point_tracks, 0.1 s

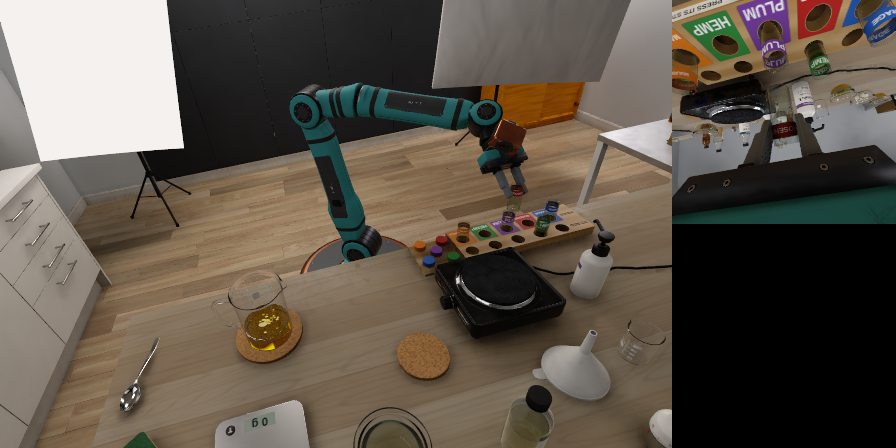R 470 -85 941, 25 93 -28, 97 -23 11, 31. Base. Camera 1603, -12 -80 -59
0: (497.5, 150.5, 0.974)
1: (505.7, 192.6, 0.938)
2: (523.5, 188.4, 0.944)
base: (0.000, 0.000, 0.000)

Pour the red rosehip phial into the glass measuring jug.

0: (513.4, 153.0, 1.003)
1: (527.2, 192.8, 0.970)
2: (533.9, 191.2, 0.972)
